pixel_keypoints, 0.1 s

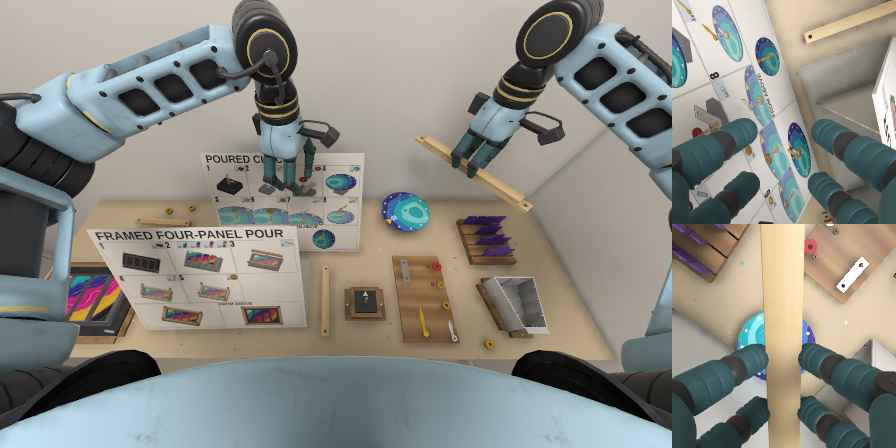R 277 -125 466, 0 54 84, -78 52 -33, 14, tips 19 -15 130, 19 15 130, -19 15 131, -19 -15 130. L -83 -91 445, 0 54 84, -33 79 -51, 30, tips 18 23 131, 19 -23 131, -19 -23 131, -19 23 131. Base. Head 0 57. Camera 647, 0 -54 -84

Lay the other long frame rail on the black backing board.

R667326497634406492628413502t500513495i500480490m500478489r500522490 L444348498450446495463417502t500500500i500500500m500500500r500500500 B493552501 E501500
